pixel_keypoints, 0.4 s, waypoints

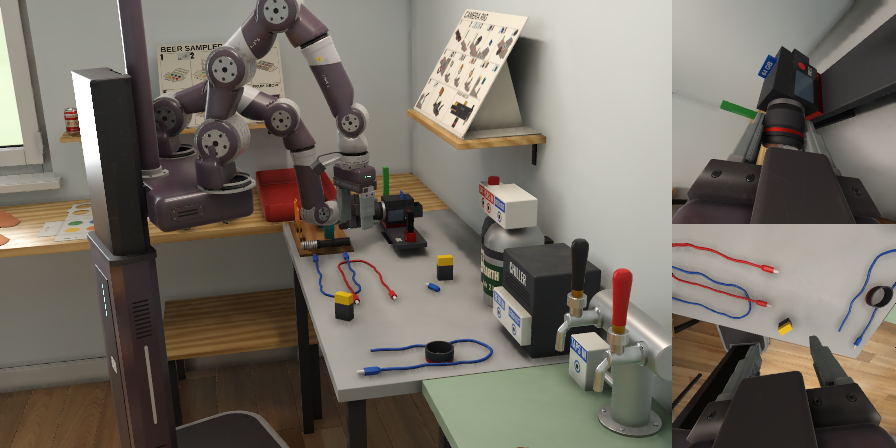R 44 -11 1734, 4 95 32, 59 23 -77, 70. L 107 -37 2264, 73 -3 68, 11 99 -7, 53. Base. Camera 766, -4 -95 -31

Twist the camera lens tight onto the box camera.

R517413500507484500531498500 L507485500537495502535463499 B500500500
